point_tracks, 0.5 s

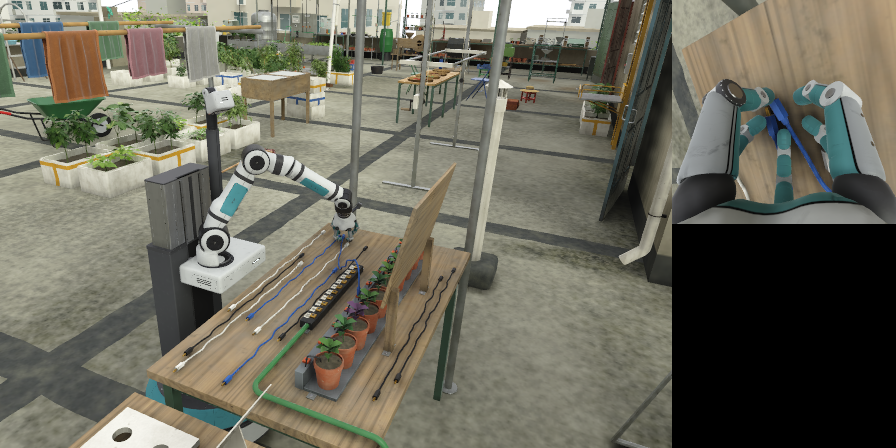R 41 46 2274, 4 61 79, -14 79 -60, 45, tips 0 -31 147, 29 -9 147, 18 25 146, -18 25 146, -29 -9 147. Base. Camera 983, 3 -92 -40
0: (343.2, 216.9, 2.179)
1: (344.8, 227.4, 2.294)
2: (343.0, 238.8, 2.255)
3: (0.000, -0.031, 0.147)
4: (0.029, -0.009, 0.147)
5: (0.018, 0.025, 0.146)
6: (-0.018, 0.025, 0.146)
7: (-0.029, -0.009, 0.147)
base: (0.000, 0.000, 0.000)

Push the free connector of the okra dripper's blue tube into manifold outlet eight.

0: (340.8, 215.5, 2.193)
1: (342.6, 225.0, 2.311)
2: (340.5, 238.3, 2.265)
3: (0.000, -0.035, 0.147)
4: (0.034, -0.011, 0.147)
5: (0.022, 0.031, 0.147)
6: (-0.021, 0.029, 0.147)
7: (-0.034, -0.011, 0.147)
